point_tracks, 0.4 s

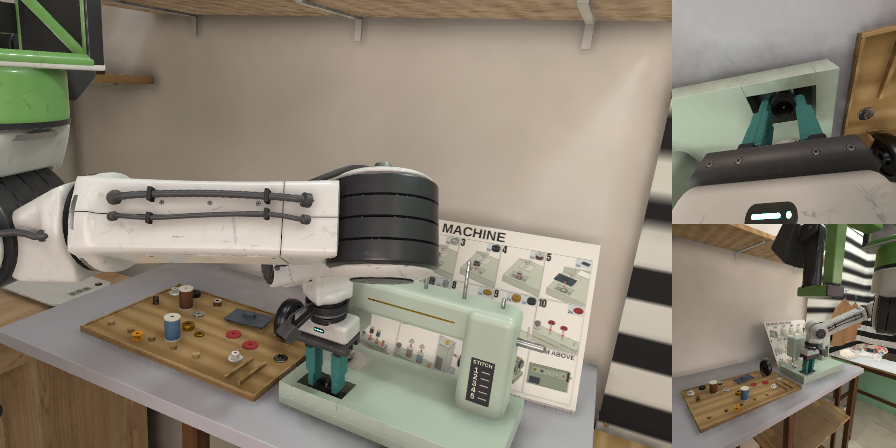R -16 258 887, -2 94 35, -87 -19 46, 34. Base. Camera 540, 6 -96 -27
0: (326.3, 314.9, 0.845)
1: (339.6, 383.4, 0.875)
2: (311.7, 373.0, 0.900)
base: (0.000, 0.000, 0.000)

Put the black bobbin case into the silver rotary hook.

0: (326.3, 316.8, 0.846)
1: (343.8, 386.7, 0.872)
2: (308.0, 373.2, 0.904)
